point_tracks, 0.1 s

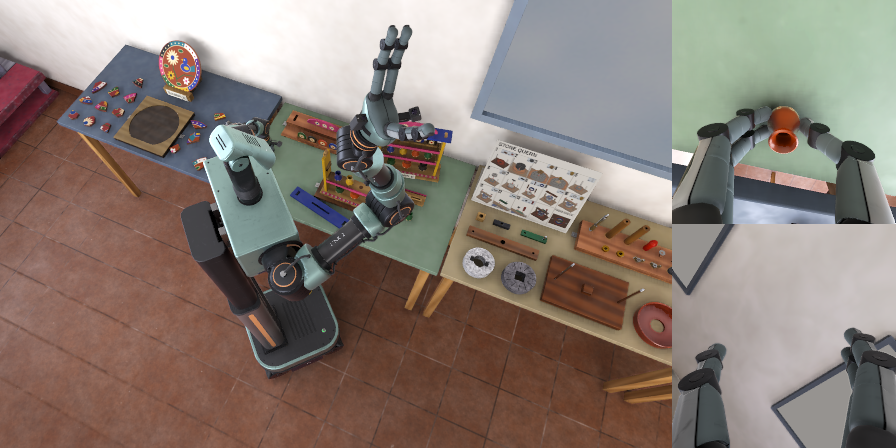R 105 -198 614, 30 -24 -92, -24 -96 17, 126, tips 0 -75 146, 12 74 147, -12 74 147. L -329 -328 2141, 3 44 90, -18 89 -43, 29, tips 0 24 146, 12 -21 147, -12 -22 147. Base. Camera 2553, -3 -44 -90
0: (377.0, 120.2, 0.725)
1: (424.4, 129.5, 0.602)
2: (396.6, 35.3, 0.626)
3: (0.000, -0.075, 0.146)
4: (0.012, 0.074, 0.147)
5: (-0.012, 0.074, 0.147)
10: (263.5, 141.1, 2.033)
11: (266.5, 160.1, 2.130)
12: (268.9, 151.8, 2.151)
13: (0.000, 0.024, 0.146)
14: (0.012, -0.021, 0.147)
15: (-0.012, -0.022, 0.147)
base: (0.000, 0.000, 0.000)

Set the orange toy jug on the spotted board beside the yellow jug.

0: (376.8, 120.2, 0.725)
1: (424.2, 129.6, 0.602)
2: (396.4, 35.3, 0.626)
10: (263.3, 139.2, 2.021)
11: (266.8, 157.0, 2.122)
12: (268.4, 151.5, 2.136)
13: (0.000, 0.015, 0.143)
14: (0.012, -0.014, 0.145)
15: (-0.012, -0.017, 0.145)
